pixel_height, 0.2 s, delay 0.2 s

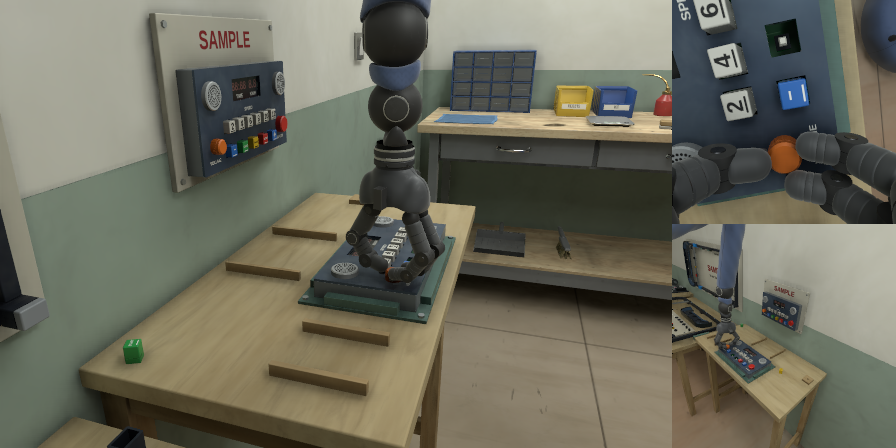R 84 353 735, 1 100 0, 83 -1 -56, 13, tips 0 -21 158, 15 18 160, -15 12 159. Base. Camera 404, -1 34 94, 100 2 0

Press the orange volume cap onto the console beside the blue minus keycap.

R392266064500500500512t500493500i500507499m500510500 B500500500
